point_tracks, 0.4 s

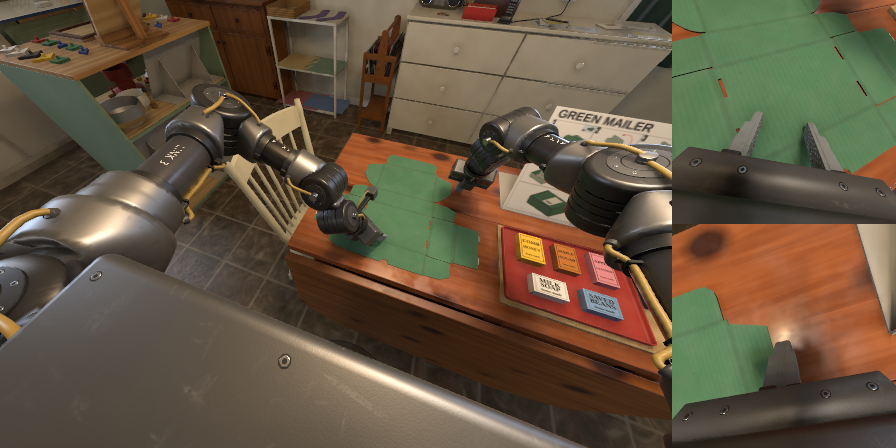R 415 -122 749, 16 26 95, 90 35 -25, 0. L 117 15 666, 54 14 83, 56 67 -48, 56. Base. Head 20 55. Camera 1319, 0 -58 -81
0: (474.3, 168.9, 0.635)
1: (455.9, 185.5, 0.752)
2: (462.1, 187.4, 0.747)
10: (355.7, 222.4, 0.566)
11: (382.8, 237.2, 0.647)
12: (366.3, 219.7, 0.684)
base: (0.000, 0.000, 0.000)
head: (0.351, 0.952)

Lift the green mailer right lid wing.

0: (472.2, 171.2, 0.644)
1: (454.3, 187.4, 0.760)
2: (460.4, 189.2, 0.755)
10: (355.7, 224.8, 0.576)
11: (382.1, 239.5, 0.658)
12: (365.9, 222.2, 0.694)
